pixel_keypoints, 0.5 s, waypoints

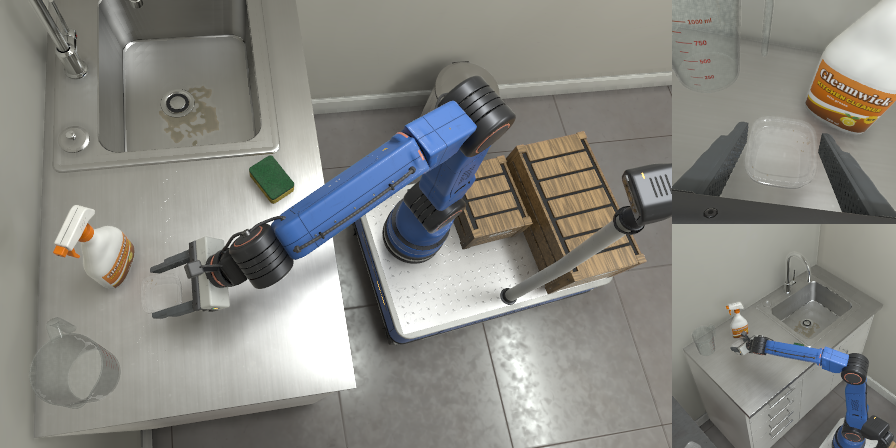R -350 134 1057, -81 29 51, -15 -94 30, 80. Camera 2037, 9 -34 -93

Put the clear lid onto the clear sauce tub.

R364582505326637511324567506
